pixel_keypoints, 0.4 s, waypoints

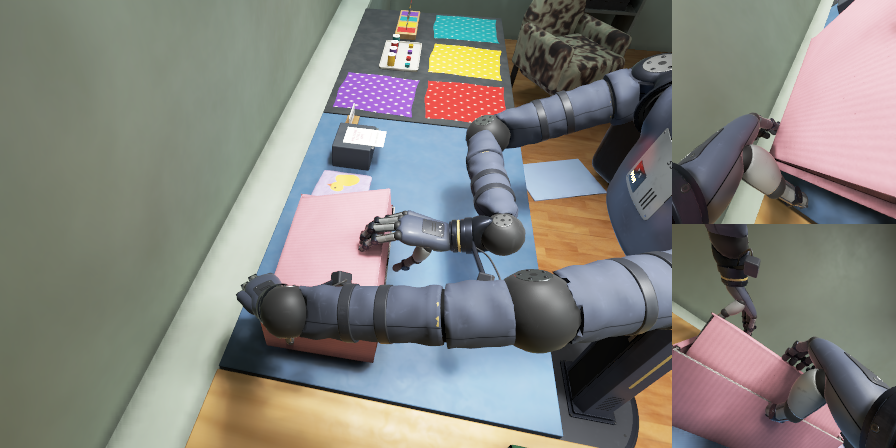R 89 63 811, -60 45 66, -78 -52 -34, 72, tips 14 4 124, 21 91 125, 4 91 125, -13 89 122, -27 86 109. L -114 167 785, -3 63 77, 52 67 -53, 96, tips 15 12 123, 21 -107 124, 4 -107 125, -13 -107 122, -28 -105 102. Base. Camera 1588, -1 -68 -73

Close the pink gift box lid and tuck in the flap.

R586505501567566500530538514t500500500i500498500m500499500r500499500l500499500 L433581501453669501426596501t500501500i501496498m500500500r500500500l499501501 B501500500
